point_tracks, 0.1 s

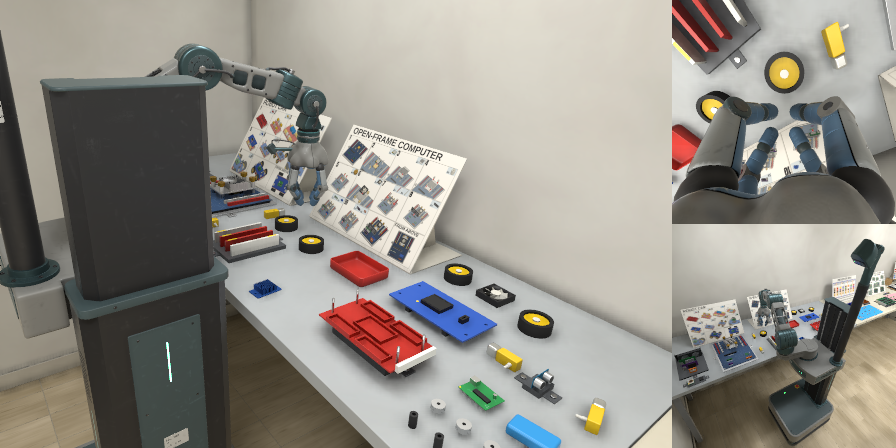R -81 -73 1373, -5 92 38, 66 -26 71, 29, tips 0 -24 157, 24 0 157, 0 24 158, -25 0 157. Base. Camera 558, 5 -92 -39
0: (306.9, 154.0, 1.326)
1: (299.4, 198.4, 1.355)
2: (311.9, 194.5, 1.390)
3: (0.000, -0.024, 0.157)
4: (0.024, 0.000, 0.157)
5: (0.000, 0.024, 0.158)
6: (-0.025, 0.000, 0.157)
base: (0.000, 0.000, 0.000)

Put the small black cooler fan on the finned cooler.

0: (307.0, 154.1, 1.327)
1: (299.4, 198.5, 1.356)
2: (311.9, 194.5, 1.390)
6: (-0.024, 0.000, 0.157)
base: (-0.049, 0.000, 0.006)
